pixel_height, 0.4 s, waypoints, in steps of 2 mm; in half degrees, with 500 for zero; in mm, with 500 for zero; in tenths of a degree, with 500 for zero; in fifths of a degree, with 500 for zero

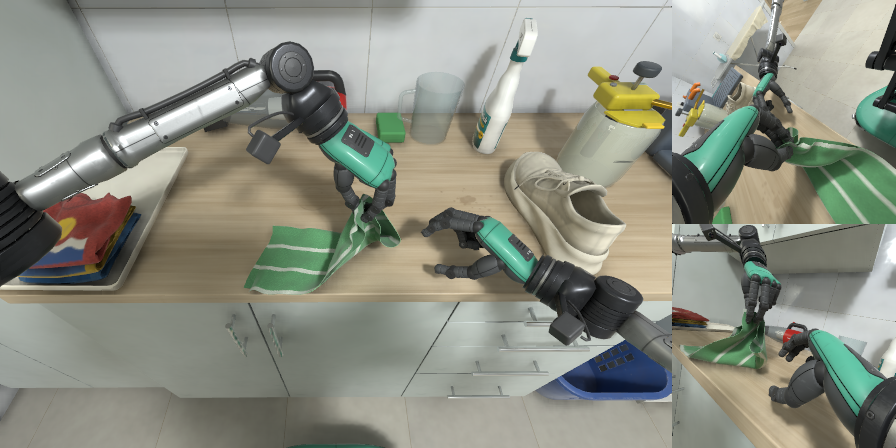R 166 426 313, -71 63 32, -28 -67 69, 49, tips 15 15 124, 23 79 125, 6 79 125, -10 40 66, -21 39 59. L 40 357 337, 3 100 8, -94 0 35, 0, tips 15 -40 123, 23 -54 125, 5 -52 124, -10 -43 56, -22 -41 51. Base. Head 0 46. Camera 1370, 0 76 65, 100 0 0

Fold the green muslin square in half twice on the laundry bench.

R436249471500500500499t500500500i500499500m500500500r499500500l500500500 L361209506501500500501t503478490i498512495m500509495r500500500l500500500 B500500500 E502500
